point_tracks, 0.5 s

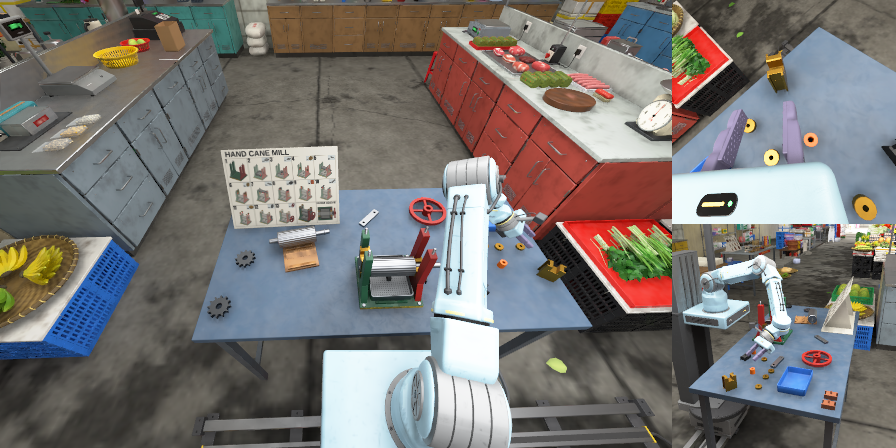R 619 62 812, 72 69 6, -55 62 -55, 44. Base. Head 0 49. Camera 779, 0 -65 -76
0: (502.0, 216.6, 0.805)
1: (528.8, 235.9, 0.830)
2: (526.2, 249.2, 0.795)
base: (0.000, 0.000, 0.000)
head: (-0.002, 0.860)

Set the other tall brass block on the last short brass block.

0: (514.4, 230.8, 0.811)
1: (540.6, 249.4, 0.836)
2: (538.5, 263.2, 0.801)
